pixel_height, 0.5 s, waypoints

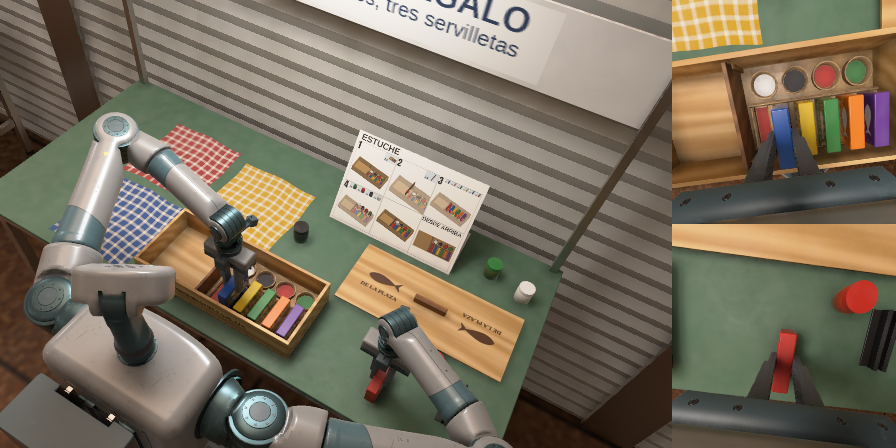R 224 1340 620, -1 100 0, 86 1 -51, 27. L -173 1302 854, 0 100 0, 87 0 -49, 27. Base. Camera 1390, 6 77 64, 100 -8 0

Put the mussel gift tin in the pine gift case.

R380376048500500500493 L232288067500500500493 B500500500
